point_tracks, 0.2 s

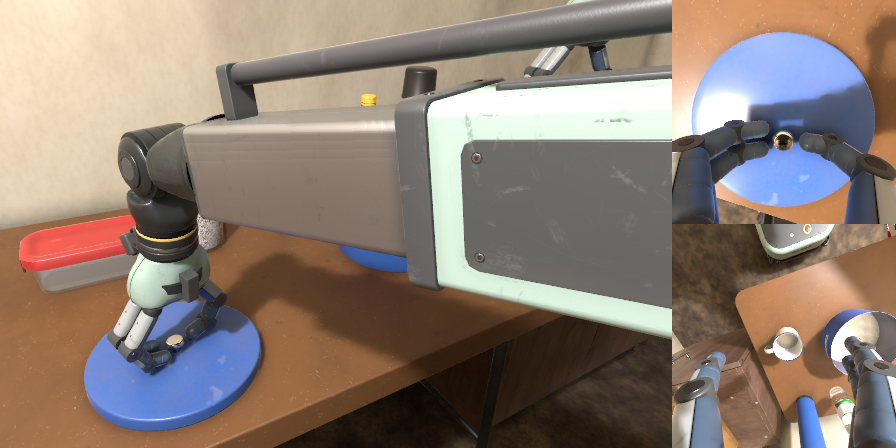R 349 -182 697, -4 89 46, -96 9 -25, 126, tips 0 -75 146, 12 74 147, -12 74 147. L -192 148 547, -13 85 52, 64 -32 69, 29, tips 0 23 129, 12 -22 131, -12 -23 130. Camera 412, 4 -89 -46
0: (584.8, 18.6, 0.643)
1: (601.2, 103.1, 0.716)
2: (521.1, 105.2, 0.679)
3: (0.000, -0.075, 0.146)
4: (0.012, 0.074, 0.147)
5: (-0.012, 0.074, 0.147)
10: (169.3, 266.5, 0.485)
11: (192.6, 336.0, 0.564)
12: (156.7, 356.7, 0.530)
13: (0.000, 0.023, 0.129)
14: (0.012, -0.022, 0.131)
15: (-0.012, -0.023, 0.130)

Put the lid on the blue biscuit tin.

0: (584.9, 18.6, 0.643)
1: (601.3, 103.2, 0.716)
2: (521.2, 105.3, 0.679)
10: (169.6, 268.4, 0.486)
11: (192.0, 337.9, 0.564)
12: (157.9, 357.6, 0.532)
13: (0.000, 0.022, 0.130)
14: (0.012, -0.021, 0.131)
15: (-0.012, -0.021, 0.131)
